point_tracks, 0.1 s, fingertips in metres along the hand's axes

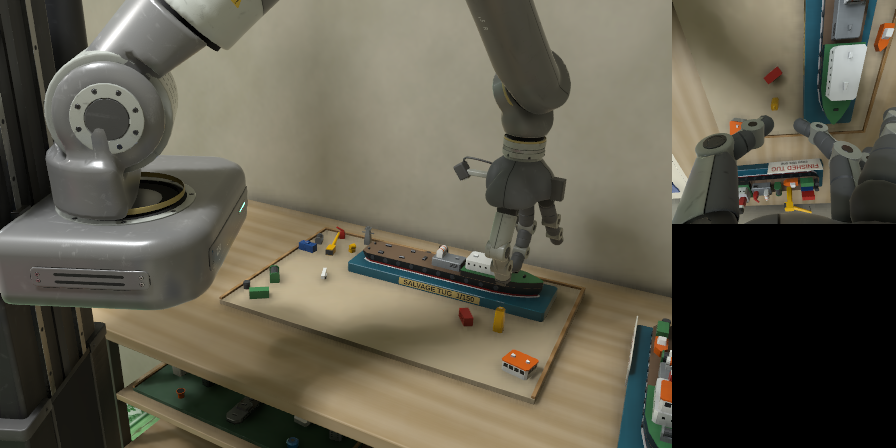R 270 63 1017, 0 92 39, 59 -31 75, 26, tips 0 -26 176, 30 125 157, 0 23 178, -30 122 159. Base. Camera 567, 1 -92 -39
0: (517.8, 190.7, 0.971)
1: (503.3, 268.9, 1.000)
2: (515.0, 258.3, 1.035)
3 thumb: (0.000, -0.026, 0.176)
4 index: (0.030, 0.125, 0.157)
5 middle: (0.000, 0.023, 0.178)
6 ring: (-0.030, 0.122, 0.159)
base: (0.000, 0.000, 0.000)

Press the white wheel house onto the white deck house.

0: (529.8, 208.2, 0.921)
1: (512.7, 289.6, 0.952)
2: (526.3, 278.4, 0.984)
3 thumb: (0.000, -0.027, 0.176)
6 ring: (-0.030, 0.126, 0.156)
